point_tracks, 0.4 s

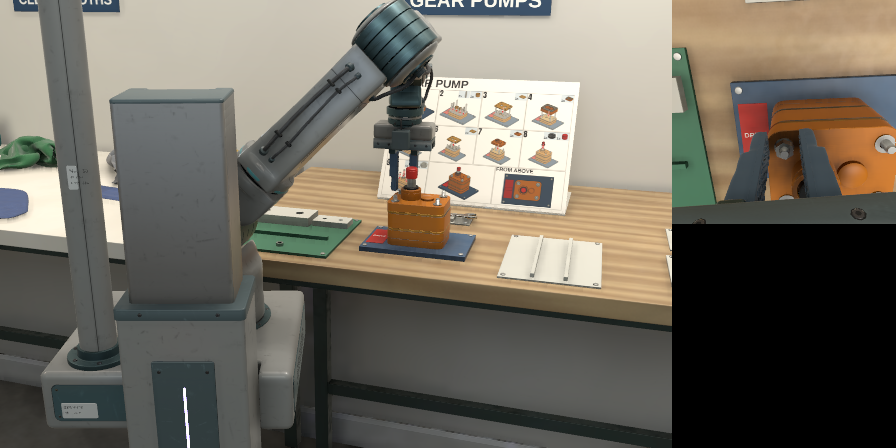R 131 -77 1495, 1 95 31, 96 8 -27, 23. Camera 492, -1 -95 -31
0: (403.8, 122.1, 1.457)
1: (391.6, 182.7, 1.500)
2: (413.4, 184.2, 1.489)

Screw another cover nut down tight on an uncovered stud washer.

0: (402.3, 108.6, 1.449)
1: (390.0, 170.0, 1.492)
2: (412.0, 171.4, 1.480)
